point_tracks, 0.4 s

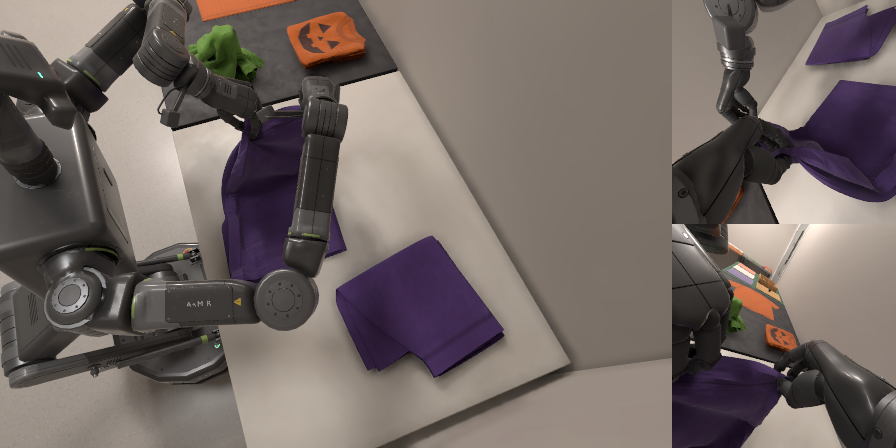R -58 -254 869, -12 13 98, 1 -99 13, 0, tips 19 49 120, 31 57 125, 4 54 123, -13 52 122, -28 54 110. L -195 -206 844, -1 31 95, -100 -2 0, 0, tips 15 -46 122, 26 -59 126, 4 -60 126, -13 -53 122, -27 -53 109. Base. Camera 1682, 2 -42 -91
0: (312.6, 83.8, 0.751)
1: (309.0, 114.1, 0.868)
2: (309.2, 105.6, 0.871)
3: (0.019, 0.049, 0.120)
4: (0.031, 0.057, 0.125)
5: (0.004, 0.054, 0.123)
6: (-0.013, 0.052, 0.122)
7: (-0.028, 0.054, 0.110)
10: (231.8, 93.9, 0.730)
11: (240.9, 128.3, 0.844)
12: (250.1, 128.5, 0.844)
13: (0.015, -0.046, 0.122)
14: (0.026, -0.059, 0.126)
15: (0.004, -0.060, 0.126)
16: (-0.013, -0.053, 0.122)
17: (-0.027, -0.053, 0.109)
base: (0.000, 0.000, 0.000)

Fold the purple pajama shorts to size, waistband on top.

0: (318.8, 93.5, 0.732)
1: (313.7, 121.6, 0.850)
2: (313.9, 112.8, 0.852)
3: (0.021, 0.073, 0.105)
4: (0.019, 0.036, 0.116)
5: (0.005, 0.047, 0.120)
6: (-0.013, 0.051, 0.122)
7: (-0.028, 0.053, 0.110)
10: (236.1, 102.8, 0.711)
11: (243.4, 136.2, 0.825)
12: (252.9, 136.5, 0.825)
13: (0.020, -0.074, 0.105)
14: (0.019, -0.037, 0.116)
15: (0.005, -0.047, 0.120)
16: (-0.013, -0.052, 0.122)
